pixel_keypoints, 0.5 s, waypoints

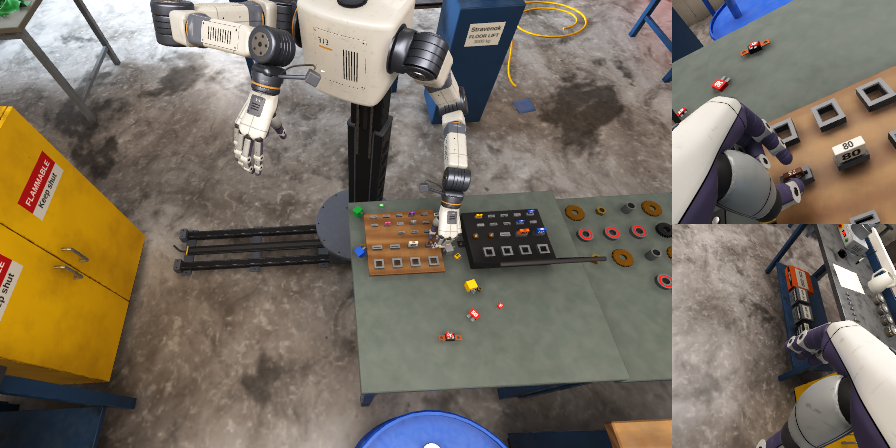R -153 -166 844, 4 50 86, -46 78 -43, 96, tips 15 -12 123, 21 106 124, 4 106 125, -13 107 122, -28 104 102. L 320 56 1216, -22 54 81, -9 -84 53, 7, tips 15 -31 124, 15 -62 125, 6 -44 74, -10 -40 66, -21 -39 59. Base. Camera 2019, -4 -50 -86

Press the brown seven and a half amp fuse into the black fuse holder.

R421332500 L610495505594521502595528507t500496500i500504500m500500499r500500500l500500500 B500500500
